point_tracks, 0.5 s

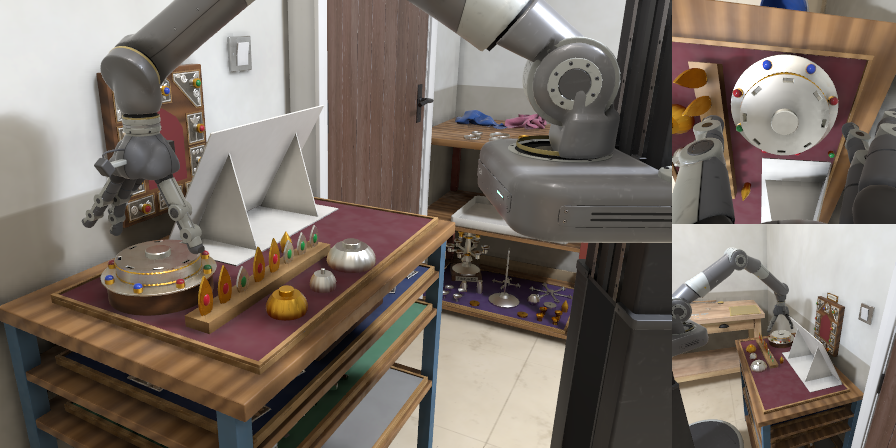R -319 15 1020, 0 94 33, -89 -16 43, 152, tips 0 -93 176, 30 123 159, 0 91 178, -30 124 157. Base. Camera 486, 0 -94 -34
0: (145.2, 164.4, 0.980)
1: (190.8, 239.9, 0.983)
2: (116.5, 223.8, 1.058)
3: (0.000, -0.093, 0.176)
4: (0.030, 0.123, 0.159)
5: (0.000, 0.091, 0.178)
6: (-0.030, 0.124, 0.157)
base: (0.000, 0.000, 0.000)

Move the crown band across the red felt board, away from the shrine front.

0: (147.8, 171.8, 0.993)
1: (192.3, 246.6, 0.994)
2: (120.7, 229.7, 1.073)
4: (0.030, 0.125, 0.156)
5: (0.000, 0.091, 0.179)
6: (-0.030, 0.125, 0.157)
